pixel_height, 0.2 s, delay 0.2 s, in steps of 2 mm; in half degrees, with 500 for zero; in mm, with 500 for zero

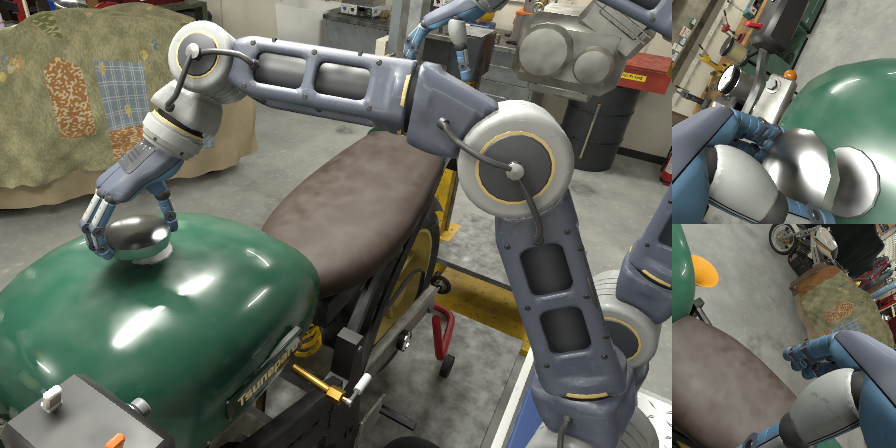R 168 214 783, 0 100 0, -85 0 53, 81, tips 13 -10 103, 18 89 104, 3 90 105, -11 90 102. L -217 342 484, -1 100 0, 82 1 57, 69, tips 13 0 105, 18 -83 106, 3 -81 105, -10 -78 102. Camera 1755, 3 55 84, 100 -5 0

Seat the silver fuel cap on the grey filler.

R434068770 L139206717500486499485t500481500i500509502m500509500r500499500
